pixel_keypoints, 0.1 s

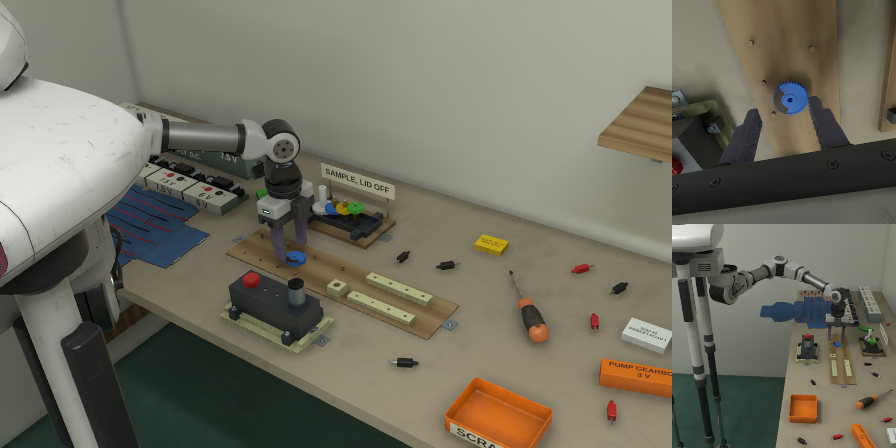R -87 41 1481, 7 84 53, 60 -46 65, 52. Camera 892, -6 -84 -55

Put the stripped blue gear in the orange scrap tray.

R450451506445545506468518506
